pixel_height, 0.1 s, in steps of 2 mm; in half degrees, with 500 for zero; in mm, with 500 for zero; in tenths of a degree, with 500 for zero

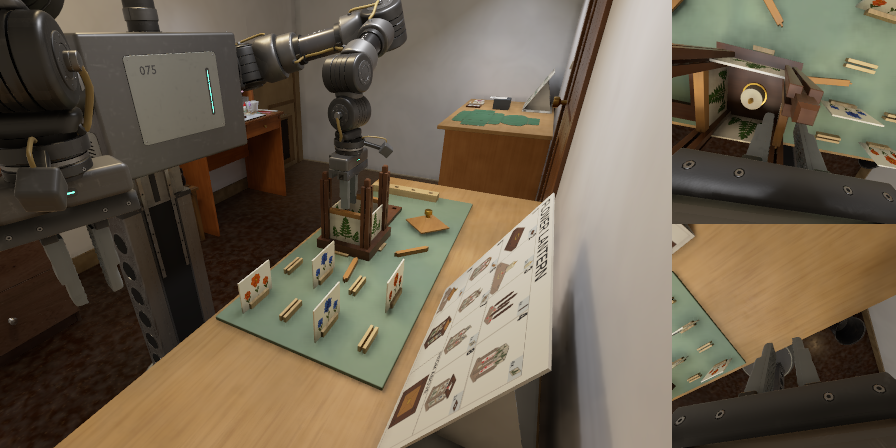R -249 226 305, 0 100 0, -69 0 -73, 22. L 27 360 812, 0 100 0, -47 0 -88, 26. Base. Camera 1312, 0 46 89, 100 1 0

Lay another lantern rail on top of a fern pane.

R094283543 L349179502500496499500 B500500500
